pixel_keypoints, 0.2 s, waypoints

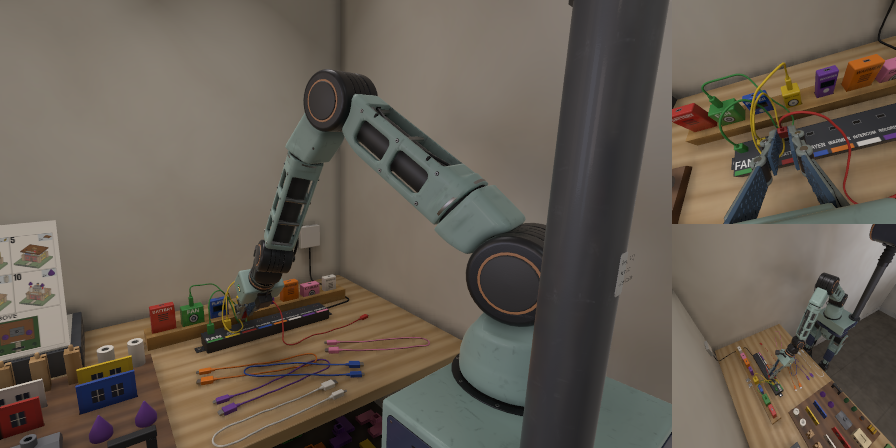R -237 226 1005, -39 56 73, 84 -11 53, 16. Camera 518, 0 -98 -22

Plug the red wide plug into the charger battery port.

R420597500405628504412626496
